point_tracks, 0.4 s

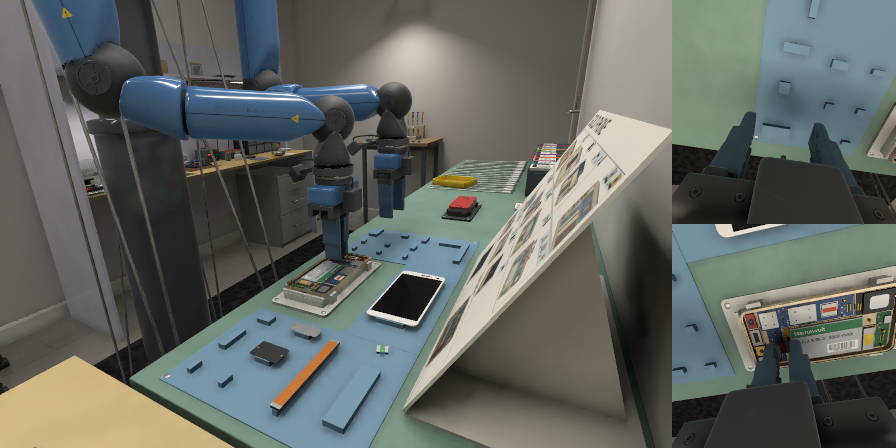R 1 46 647, 4 95 31, -50 28 -82, 14. L 124 -35 799, 4 95 30, -50 28 -82, 59. Base. Camera 282, -4 -95 -30
0: (332.8, 182.8, 0.611)
1: (340.5, 245.7, 0.661)
2: (330.8, 252.3, 0.633)
10: (391.7, 152.3, 0.763)
11: (384.4, 211.9, 0.767)
12: (397.8, 203.1, 0.832)
base: (0.000, 0.000, 0.000)

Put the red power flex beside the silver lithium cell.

0: (332.8, 187.7, 0.613)
1: (342.4, 248.6, 0.670)
2: (328.5, 258.3, 0.629)
10: (391.9, 152.3, 0.763)
11: (384.5, 211.9, 0.767)
12: (397.9, 203.0, 0.832)
